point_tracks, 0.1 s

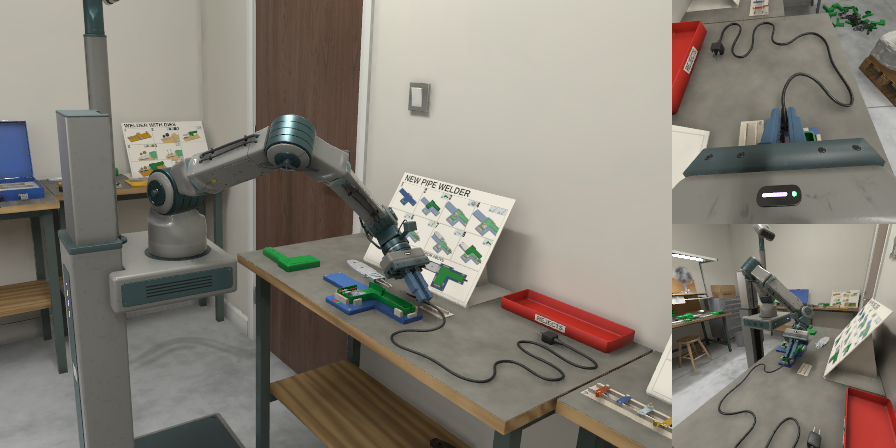R 207 170 1354, 42 78 -46, -82 11 -56, 11. Base. Camera 575, 4 -96 -26
0: (399.2, 253.9, 1.409)
1: (427.8, 294.0, 1.363)
2: (418.3, 296.3, 1.346)
base: (0.000, 0.000, 0.000)

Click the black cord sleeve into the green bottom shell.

0: (393.5, 255.8, 1.402)
1: (420.7, 296.4, 1.353)
2: (414.5, 297.9, 1.341)
